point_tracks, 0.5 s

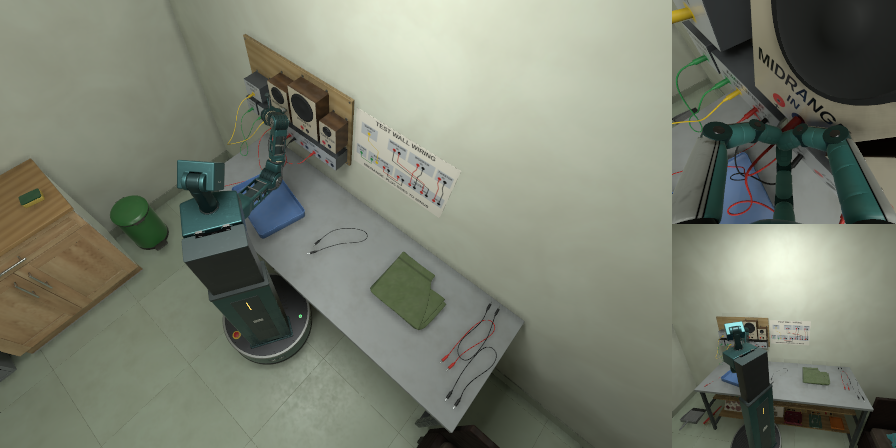R -274 -516 1725, 13 -27 96, 93 37 -2, 0, tips 0 -12 137, 0 0 134, -11 6 139. Base. Camera 1620, 0 -52 -86
0: (270.9, 115.9, 1.610)
1: (276.5, 115.7, 1.725)
2: (280.3, 117.2, 1.724)
3: (0.000, -0.012, 0.137)
4: (0.000, 0.000, 0.134)
5: (-0.011, 0.006, 0.139)
base: (0.000, 0.000, 0.000)

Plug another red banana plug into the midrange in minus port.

0: (269.6, 115.8, 1.590)
1: (273.1, 114.8, 1.705)
2: (281.3, 118.0, 1.704)
3: (0.000, -0.020, 0.137)
4: (0.015, 0.009, 0.135)
5: (-0.018, 0.010, 0.136)
base: (0.000, 0.000, 0.001)
